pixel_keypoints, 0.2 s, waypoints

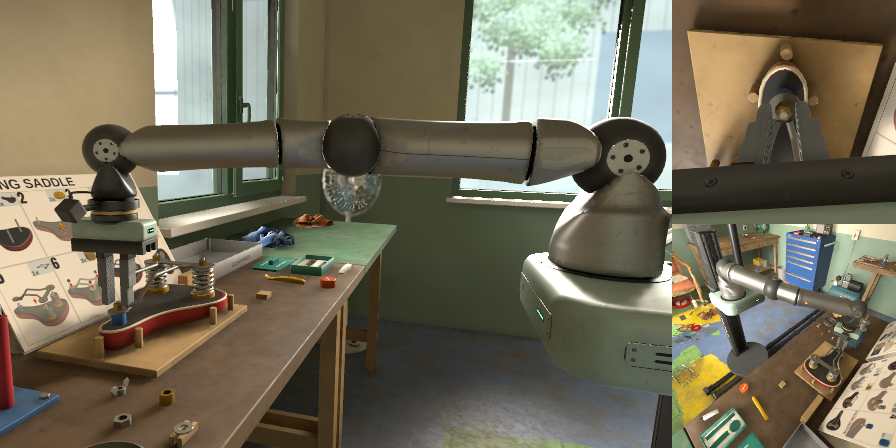R -339 112 671, -4 99 15, -100 -5 8, 19. Base. Camera 313, 3 -99 -15

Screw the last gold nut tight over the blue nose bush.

R280492500297605513269608486 B500500500
